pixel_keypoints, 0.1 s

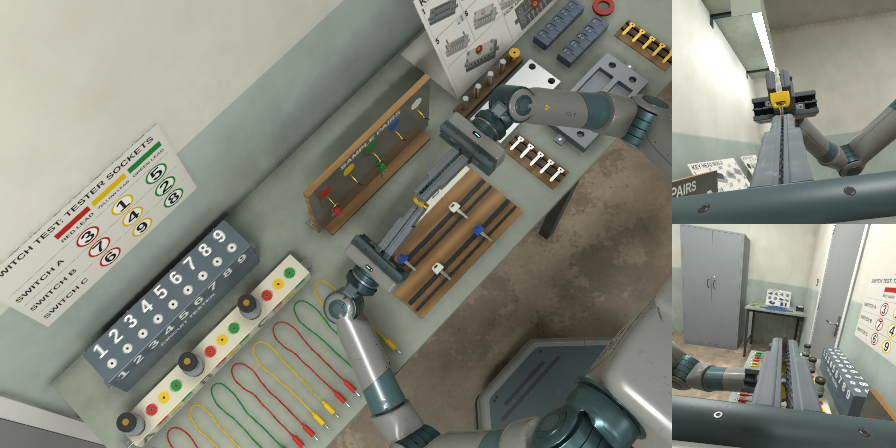R 166 -59 1565, -70 69 -19, -71 -64 30, 6. L 162 -29 1619, 57 -77 -30, 71 64 -30, 1. Base. Camera 1813, -8 -34 -94

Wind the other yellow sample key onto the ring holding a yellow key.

R627390500589457501581448499 L545544500583480500578473499 B500500500
